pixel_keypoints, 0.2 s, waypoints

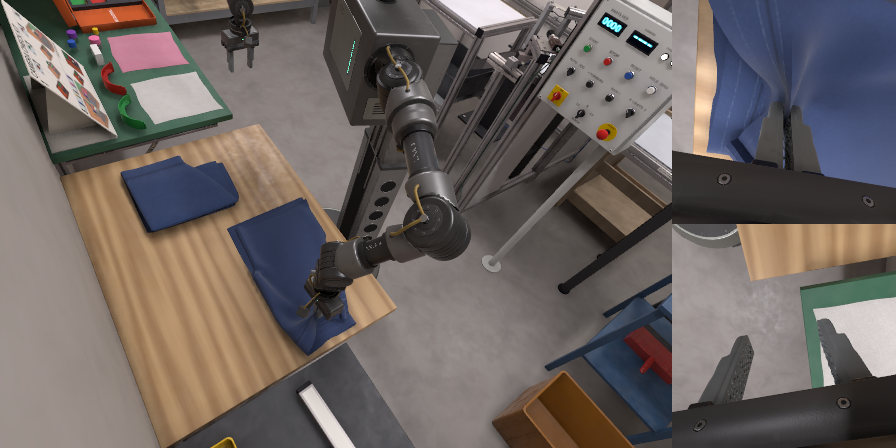R -323 -536 1322, -18 59 79, -78 40 -48, 59. L -48 243 1078, -17 60 78, -58 -70 41, 4. Base. Camera 1048, 18 -59 -79

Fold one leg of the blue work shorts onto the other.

R404211500 L485602519478628515481636518 B500500500
